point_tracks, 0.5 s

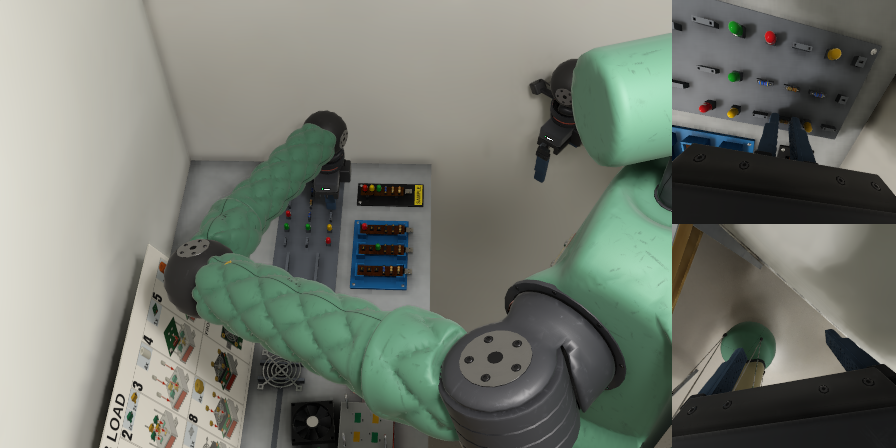R 444 -132 1780, 5 59 81, 68 -61 41, 110. L -9 -52 1881, 6 59 80, 8 -81 59, 16. Base. Camera 2359, -6 -59 -80
0: (566.2, 115.7, 1.684)
1: (537.6, 176.1, 1.754)
2: (574.8, 138.3, 1.807)
10: (326.8, 161.9, 1.784)
11: (331.3, 191.9, 1.891)
12: (329.9, 205.2, 1.870)
base: (0.000, 0.000, 0.000)

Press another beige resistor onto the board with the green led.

0: (566.2, 115.6, 1.684)
1: (537.6, 176.0, 1.754)
2: (574.8, 138.3, 1.807)
10: (326.4, 157.3, 1.772)
11: (330.9, 189.2, 1.877)
12: (329.7, 200.0, 1.860)
